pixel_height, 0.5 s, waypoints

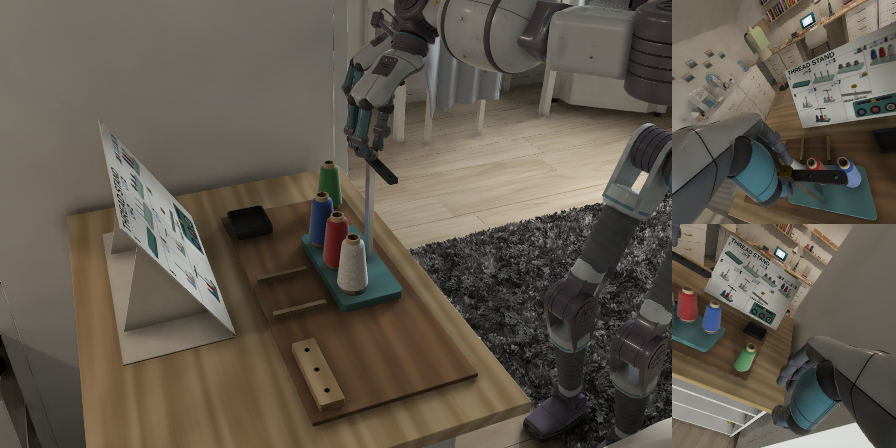R 82 606 1445, 0 100 -1, -98 -1 -22, 31, tips 22 32 153, 33 84 155, 9 84 154. L 62 535 1086, 0 100 0, 62 0 79, 18, tips 22 -39 153, 34 -77 155, 9 -77 154. Camera 807, 0 54 84, 100 0 0

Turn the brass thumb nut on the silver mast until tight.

R372102202500500500501t500500500i500500500m500500500 L371145272500583500484t500491498i499505499m500504499
